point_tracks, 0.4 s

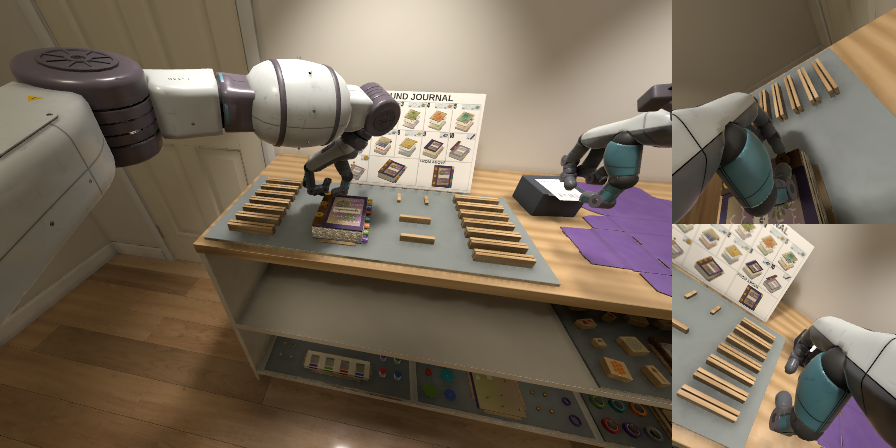R 449 -52 464, 0 79 61, 19 -60 78, 16, tips 24 33 133, 26 84 136, 9 54 93. L -23 -74 681, 5 80 60, 100 -1 -6, 6, tips 24 -38 133, 27 -74 134, 9 -54 92. Base. Camera 413, 0 -79 -61
0: (621.3, 128.9, 0.391)
1: (582.1, 200.1, 0.450)
2: (571.2, 190.2, 0.478)
3: (0.024, 0.033, 0.133)
4: (0.026, 0.084, 0.136)
5: (0.009, 0.054, 0.093)
10: (323.4, 153.3, 0.609)
11: (331.3, 195.6, 0.681)
12: (321.9, 195.8, 0.682)
13: (0.024, -0.038, 0.133)
14: (0.027, -0.074, 0.134)
15: (0.009, -0.054, 0.092)
base: (0.000, 0.000, 0.000)

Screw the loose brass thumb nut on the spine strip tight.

0: (621.4, 128.9, 0.391)
1: (582.2, 200.1, 0.450)
2: (571.2, 190.2, 0.478)
10: (323.2, 152.9, 0.611)
11: (329.8, 195.9, 0.680)
12: (322.9, 195.0, 0.685)
13: (0.025, -0.045, 0.131)
14: (0.028, -0.067, 0.132)
15: (0.009, -0.054, 0.085)
